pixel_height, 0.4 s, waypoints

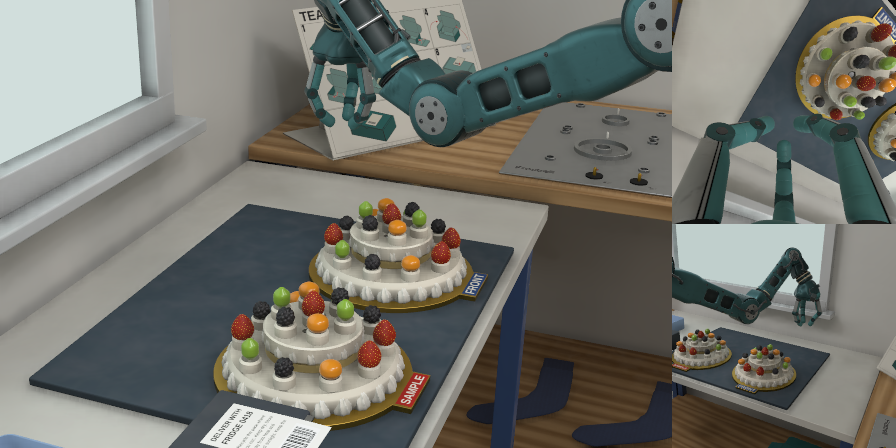R 17 467 1494, 0 100 0, -29 0 -96, 27, tips 0 -22 152, 19 11 152, -19 11 152. Base. Camera 684, 0 40 92, 100 -1 0

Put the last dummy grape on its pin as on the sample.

done
